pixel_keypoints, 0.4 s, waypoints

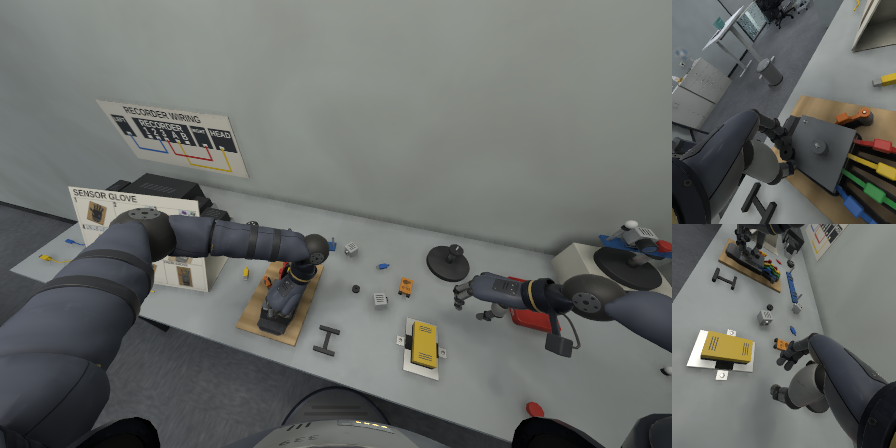R 329 209 546, 0 67 74, -77 -47 44, 30, tips 15 24 125, 24 70 125, 7 70 125, -10 40 66, -21 39 60. L -141 231 629, 0 67 75, 76 -48 43, 24, tips 14 -26 124, 23 -66 125, 5 -65 126, -10 -42 56, -22 -42 51. Base. Head 0 48. Camera 689, 0 -67 -74

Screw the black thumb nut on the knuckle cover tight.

R659592500646637497622615503t500500500i500499500m500500500r500500500l500501499 L441592499454608510445634487t501502500i500496500m501495500r500503506l500502504 B500500500
